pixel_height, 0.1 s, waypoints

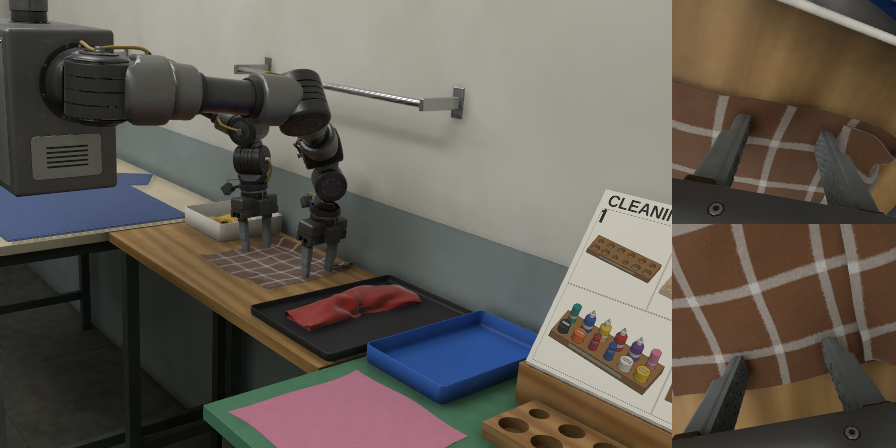R -12 583 1680, -8 99 8, 72 0 70, 61. L -165 583 1841, 8 99 -8, 73 -1 69, 54. Base. Camera 598, 1 27 96, 100 -5 0

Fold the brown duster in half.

R315269011500500500497 L255245009500501500500 B500500499
